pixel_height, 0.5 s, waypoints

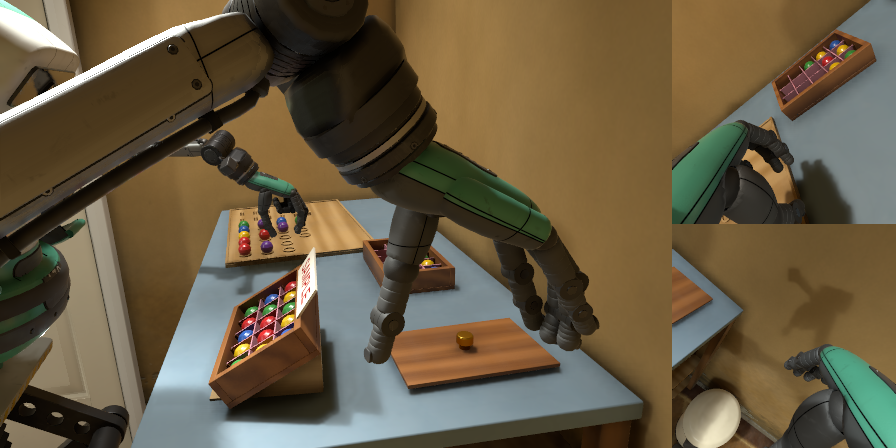R 77 161 286, 0 100 0, 97 0 23, 96, tips 15 -12 123, 21 106 124, 4 106 125, -13 107 122, -28 104 102. L -126 291 994, 9 100 2, -98 9 -18, 38, tips 15 -20 125, 24 -73 126, 6 -73 126, -10 -40 66, -21 -39 59. Base. Camera 377, -1 28 96, 100 5 0

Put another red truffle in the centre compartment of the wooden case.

R462330216500500500500i500500500r500500500 L240233062502498483501t500500500i500500500m500500500r500500500l500500500 B500500500
